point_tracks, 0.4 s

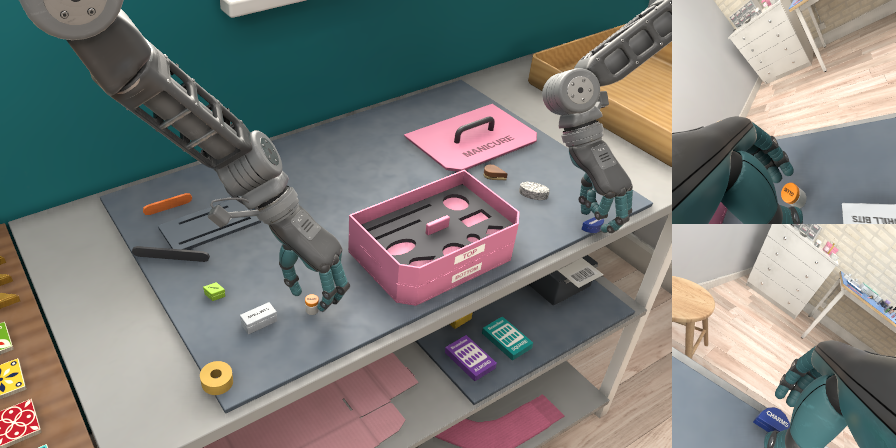R 452 -14 1207, 1 77 64, 52 55 -66, 36, tips 15 22 125, 24 73 125, 6 72 125, -10 40 66. L -38 106 1053, -1 77 64, -88 -30 36, 34, tips 15 -23 124, 24 -71 126, 7 -72 125, -10 -40 66. Base. Camera 1560, 0 -77 -64
0: (614.6, 157.3, 1.129)
1: (584.9, 206.1, 1.225)
2: (609.8, 223.6, 1.188)
3: (0.015, 0.022, 0.125)
4: (0.024, 0.073, 0.125)
5: (0.006, 0.072, 0.125)
6: (-0.010, 0.040, 0.066)
10: (308.4, 232.5, 0.976)
11: (294.2, 287.3, 1.062)
12: (325.5, 299.4, 1.043)
13: (0.015, -0.023, 0.124)
14: (0.024, -0.071, 0.126)
15: (0.007, -0.072, 0.125)
16: (-0.010, -0.040, 0.066)
base: (0.000, 0.000, 0.000)

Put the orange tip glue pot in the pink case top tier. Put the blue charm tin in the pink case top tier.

0: (613.0, 162.2, 1.136)
1: (584.7, 211.2, 1.230)
2: (607.2, 227.2, 1.196)
3: (0.015, 0.028, 0.125)
4: (0.023, 0.067, 0.125)
5: (0.006, 0.066, 0.125)
10: (308.9, 237.5, 0.982)
11: (296.1, 292.1, 1.067)
12: (324.5, 303.2, 1.049)
13: (0.015, -0.028, 0.124)
14: (0.024, -0.065, 0.126)
15: (0.007, -0.066, 0.125)
